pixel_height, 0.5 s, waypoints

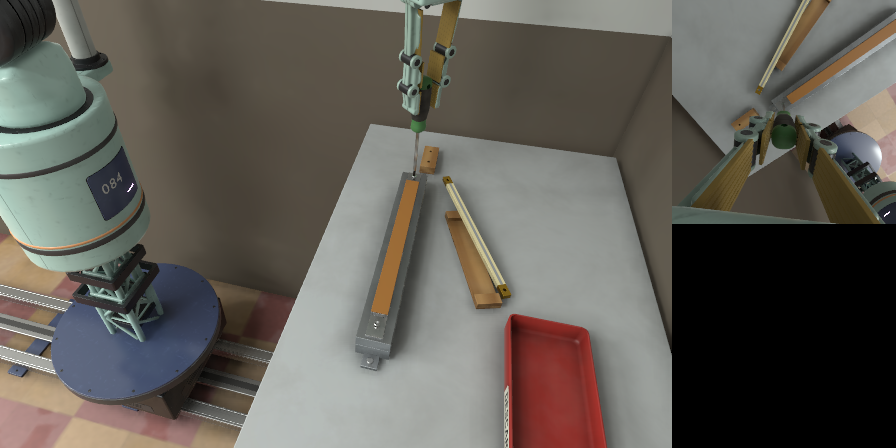R 145 379 727, 0 100 0, -85 0 -52, 32. Camera 600, 0 68 73, 100 1 0

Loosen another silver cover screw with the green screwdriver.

R422095220499422500468
